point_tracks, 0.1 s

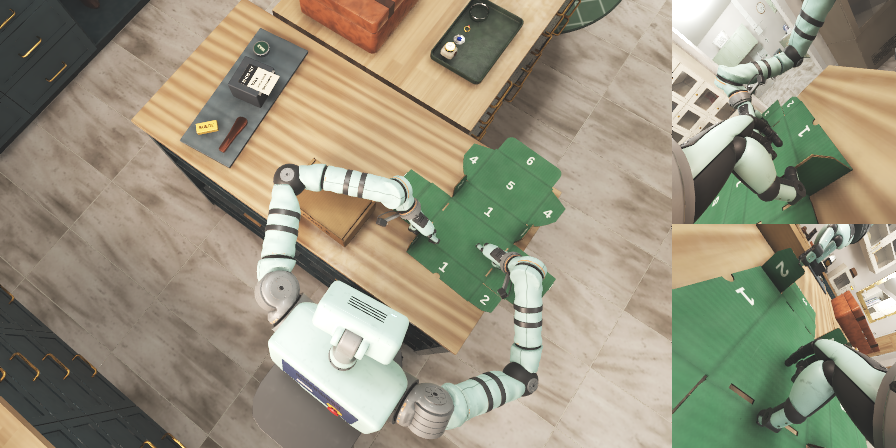R 456 99 1442, 16 18 97, -64 -73 24, 46, tips 10 1 103, 11 81 104, 5 37 62. L 255 39 1407, 14 39 91, -82 -47 33, 21, tips 14 -17 89, 13 -64 91, 5 -37 62. Base. Camera 1444, -4 -28 -96
0: (493.4, 250.8, 1.326)
1: (494.8, 264.1, 1.434)
2: (479.1, 247.7, 1.450)
3: (0.010, 0.001, 0.103)
4: (0.011, 0.081, 0.104)
5: (0.005, 0.037, 0.062)
10: (423.2, 220.2, 1.298)
11: (416.0, 233.0, 1.413)
12: (428.2, 239.6, 1.400)
13: (0.014, -0.017, 0.089)
14: (0.013, -0.064, 0.091)
15: (0.005, -0.037, 0.062)
base: (0.000, 0.000, 0.000)

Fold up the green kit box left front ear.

0: (493.3, 251.0, 1.337)
1: (493.0, 262.8, 1.447)
2: (480.9, 250.3, 1.460)
3: (0.011, 0.006, 0.104)
4: (0.013, 0.080, 0.105)
10: (428.3, 227.2, 1.319)
11: (423.9, 241.4, 1.432)
12: (434.5, 246.9, 1.419)
13: (0.014, -0.020, 0.090)
14: (0.014, -0.058, 0.089)
15: (0.005, -0.037, 0.059)
